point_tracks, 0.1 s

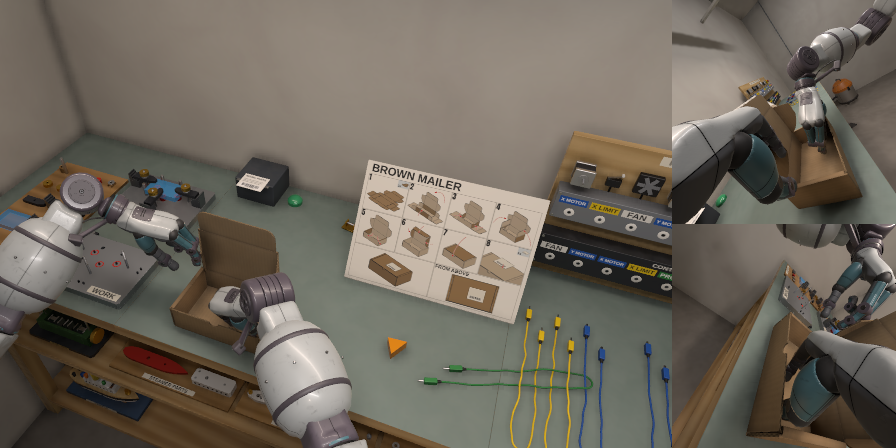R -212 231 1197, 10 57 81, -83 -40 39, 18, tips 20 32 153, 22 87 154, 9 54 91. L -340 84 1191, 35 69 63, -93 20 30, 22, tips 21 -27 153, 22 -86 155, 9 -54 93. Base. Camera 1009, 3 -74 -68
0: (226.5, 301.4, 1.100)
1: (247.2, 329.6, 1.190)
2: (234.3, 321.5, 1.205)
3: (0.020, 0.032, 0.153)
4: (0.022, 0.087, 0.154)
5: (0.009, 0.054, 0.091)
10: (152.6, 223.3, 1.115)
11: (175.1, 262.1, 1.197)
12: (191.1, 258.7, 1.184)
13: (0.021, -0.027, 0.153)
14: (0.022, -0.086, 0.155)
15: (0.009, -0.054, 0.093)
base: (0.000, 0.000, 0.000)

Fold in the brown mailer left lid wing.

0: (228.0, 304.8, 1.109)
1: (249.3, 333.5, 1.197)
2: (235.1, 324.8, 1.214)
3: (0.022, 0.029, 0.153)
4: (0.022, 0.088, 0.155)
10: (161.1, 221.2, 1.120)
11: (183.5, 258.3, 1.205)
12: (199.3, 256.5, 1.189)
13: (0.022, -0.027, 0.153)
14: (0.021, -0.090, 0.155)
